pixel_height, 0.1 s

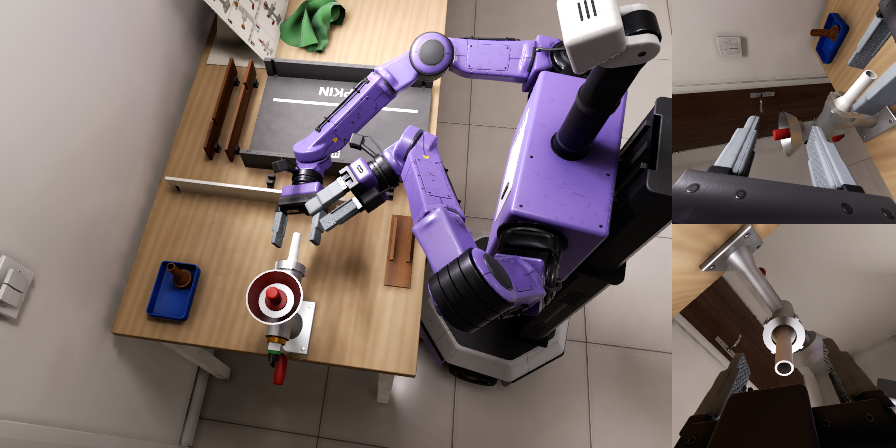R -146 1015 446, -15 0 -99, 90 -41 -14, 85. L -81 877 433, -84 28 -46, 34 94 -4, 55. Base. Camera 1156, -6 90 43, 100 6 0

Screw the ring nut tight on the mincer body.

R299211159500499500500 L320214279 B500500500
